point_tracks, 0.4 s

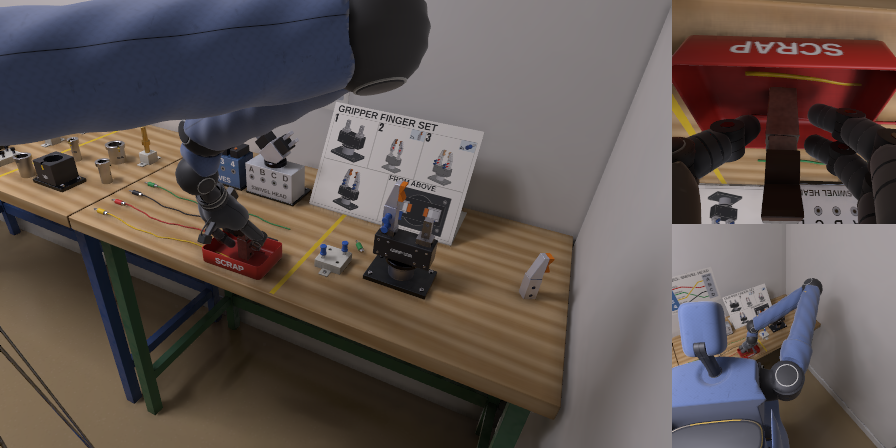R -218 38 1072, 15 49 86, -90 -29 33, 40, tips 0 -33 177, 15 30 178, -15 30 178. Base. Camera 673, 5 -84 -54
0: (224.1, 213.2, 0.969)
1: (253.2, 243.2, 1.062)
2: (231.9, 235.4, 1.082)
3: (0.000, -0.033, 0.177)
4: (0.015, 0.030, 0.178)
5: (-0.015, 0.030, 0.178)
base: (0.000, 0.000, 0.000)

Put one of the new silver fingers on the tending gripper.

0: (222.2, 210.4, 0.960)
1: (251.7, 240.9, 1.053)
2: (230.3, 233.1, 1.073)
3: (0.000, -0.032, 0.177)
4: (0.015, 0.031, 0.178)
5: (-0.015, 0.031, 0.178)
